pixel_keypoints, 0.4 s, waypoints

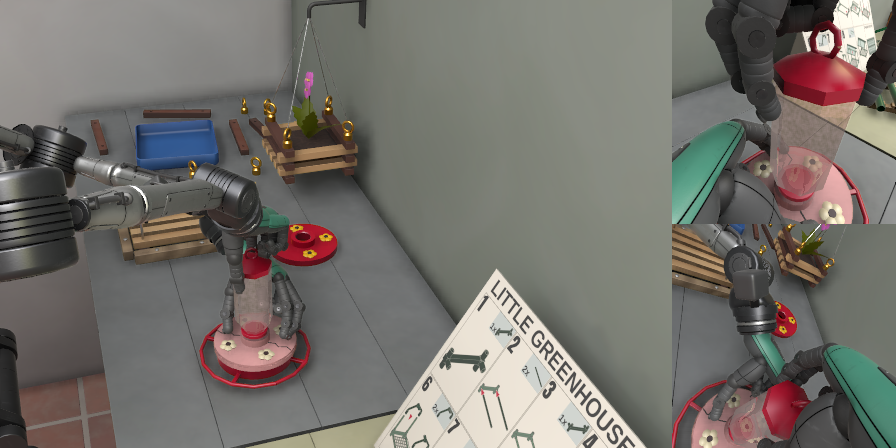R -125 66 1247, -1 84 55, 28 -52 81, 55, tips 15 12 125, 24 81 126, 6 82 126, -10 41 66, -22 39 59. L -120 157 1316, -10 98 -16, -98 -7 20, 74, tips 22 -5 125, 24 -93 125, 10 -95 124, -10 -41 64, -21 -40 58. Base. Camera 881, 2 -85 -53

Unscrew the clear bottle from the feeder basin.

R410461501412590501415548499t500505500i500497500m500501499r500500500l501500499 L429546504388658506450668506t493503500i500500500m496503501r500500499l500500500 B500500500
